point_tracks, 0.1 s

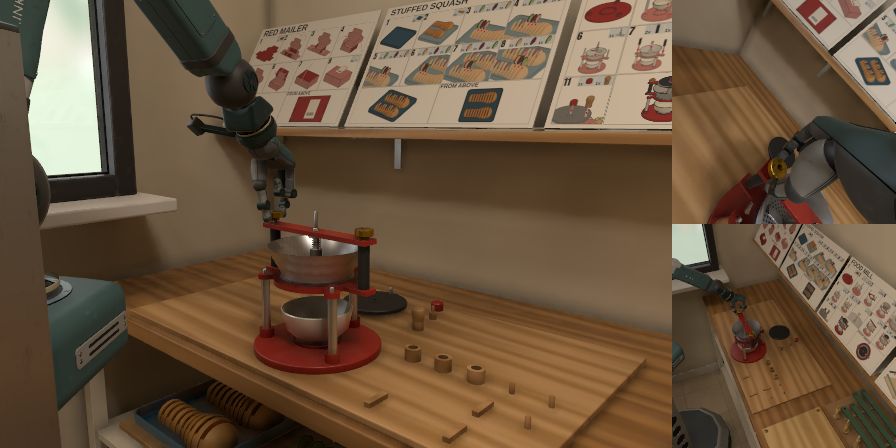R -103 -22 970, 1 98 18, 53 -16 83, 18, tips 14 23 125, 17 69 126, 7 44 69. Base. Camera 382, 0 -98 -18
0: (272.4, 139.0, 0.948)
1: (267.3, 211.8, 0.954)
2: (281.2, 208.6, 0.986)
3: (0.014, 0.023, 0.125)
4: (0.017, 0.069, 0.126)
5: (0.007, 0.044, 0.069)
base: (0.000, 0.000, 0.000)

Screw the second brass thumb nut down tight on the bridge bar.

0: (272.5, 139.0, 0.948)
1: (269.0, 211.5, 0.957)
2: (279.7, 209.0, 0.982)
3: (-0.002, 0.030, 0.125)
4: (0.032, 0.063, 0.126)
